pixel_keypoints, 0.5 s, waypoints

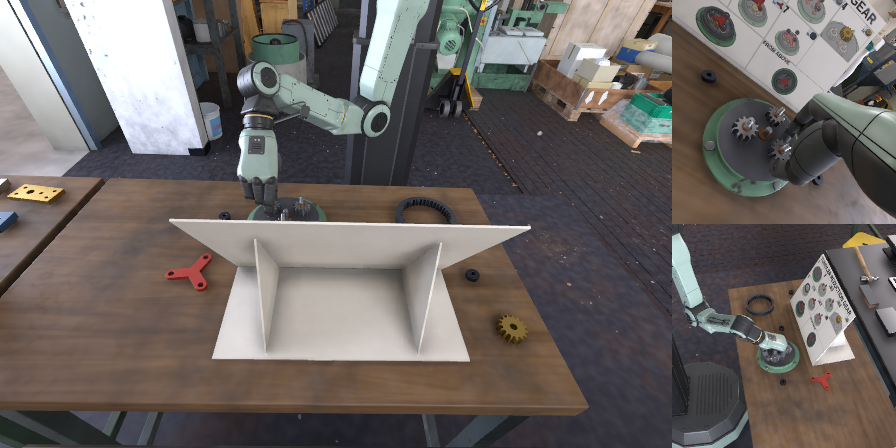R -151 -47 731, -3 74 68, 1 68 -74, 21, tips 20 28 148, 20 82 150, 8 54 76, -14 51 67. Base. Camera 511, 4 -74 -68

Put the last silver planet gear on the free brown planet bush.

R432375452440438463437458452t500493500i500508500m500499504r500499504 B500500500
